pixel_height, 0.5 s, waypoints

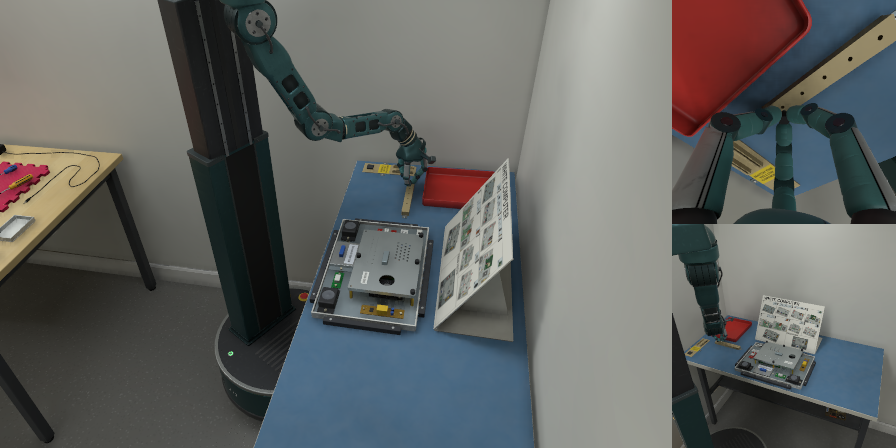R 201 994 1495, 0 100 0, -99 0 -14, 8, tips 0 -12 152, 11 6 152, -11 6 152. Base. Camera 1043, -3 62 79, 100 5 0

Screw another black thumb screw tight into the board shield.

R384196096499537500492t500507496i490495494m510494494 B500500500
